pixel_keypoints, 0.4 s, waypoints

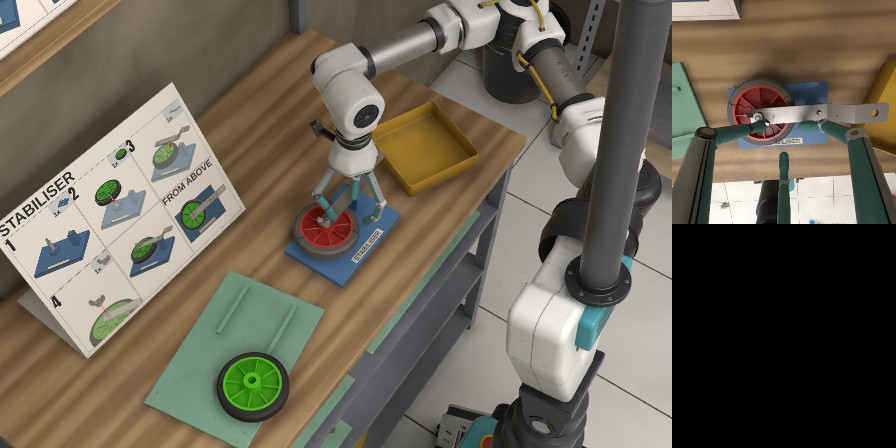R 29 -27 1730, 0 58 82, 94 -28 20, 54, tips 0 -35 200, 28 16 200, -28 16 200. Camera 2287, 0 -58 -82

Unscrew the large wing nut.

R497414502480480502514467501t500503500i501500500m500500500
